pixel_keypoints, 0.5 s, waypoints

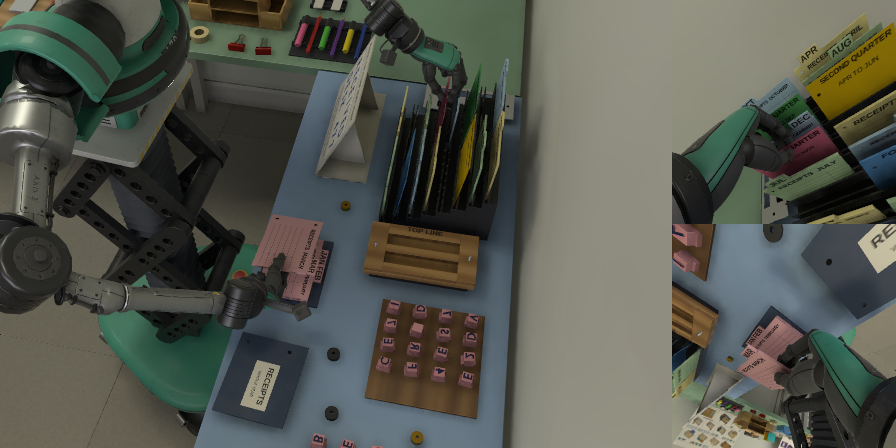R -104 73 1321, 22 -68 70, -3 72 70, 0, tips 15 38 124, 24 52 126, 6 53 125, -10 43 56, -22 42 51. L 235 -277 1490, 22 63 74, -96 -1 29, 4, tips 15 -37 124, 24 -56 126, 7 -56 126, -10 -40 66, -22 -39 60. Base. Camera 1184, 0 -61 -79

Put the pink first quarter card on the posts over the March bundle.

R427635509445557508445568508t501512496i498494497m499495497r500500500l501500501 L597239505600309504608308505t501489497i499508498m499507497r500500497l501500498 B500500500
